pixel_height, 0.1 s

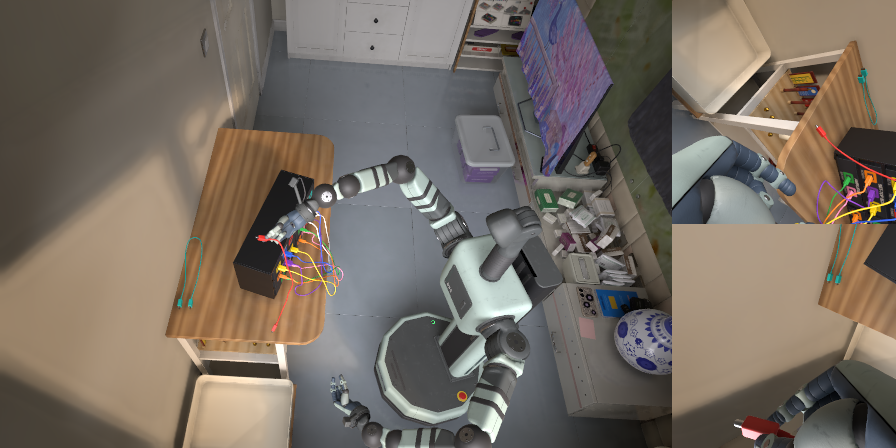R -132 1059 646, -59 -24 -77, -45 89 7, 1, tips 13 30 104, 13 49 105, 6 38 53, -8 36 47. L 85 1472 374, -24 -18 95, 52 -85 -3, 15, tips 12 -20 105, 13 -59 106, 6 -37 62, -8 -34 55. Base. Camera 1658, 5 83 55, 100 -5 0

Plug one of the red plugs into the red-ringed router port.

R274236584503500492499t502513495i502486495m500500500r500500500 L336379187500500500501t500500500m500500501r500500500 B500500500
